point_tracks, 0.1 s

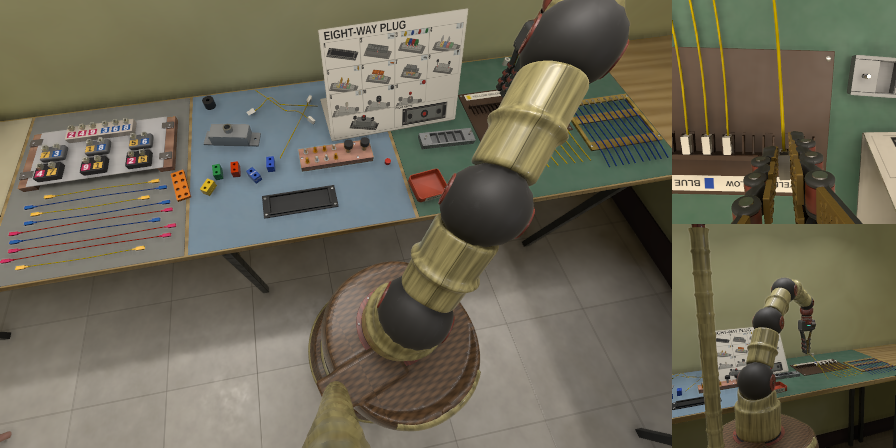R 500 -402 864, -1 40 92, -97 22 -11, 9. Base. Camera 737, 0 -42 -91
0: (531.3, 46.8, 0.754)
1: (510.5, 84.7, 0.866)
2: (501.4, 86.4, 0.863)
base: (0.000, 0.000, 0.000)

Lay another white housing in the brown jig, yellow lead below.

0: (518.6, 61.6, 0.800)
1: (499.5, 94.6, 0.914)
2: (491.3, 95.9, 0.911)
